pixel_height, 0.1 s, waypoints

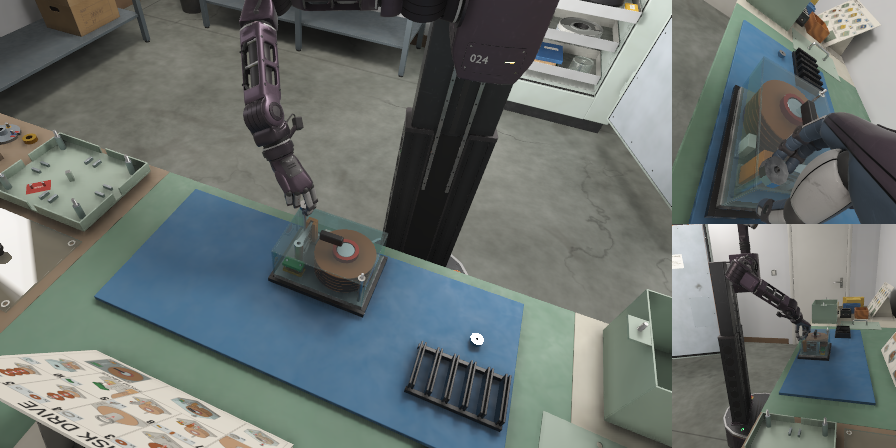R -44 668 658, 0 100 1, 65 1 -76, 33, tips 13 18 104, 21 64 106, 6 63 106, -9 34 55, -18 33 50. Base. Camera 799, 4 74 67, 100 -5 0

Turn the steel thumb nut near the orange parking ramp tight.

R308207128500500500497t500500500i499496500m499497499r500500500l500500499 B500500499
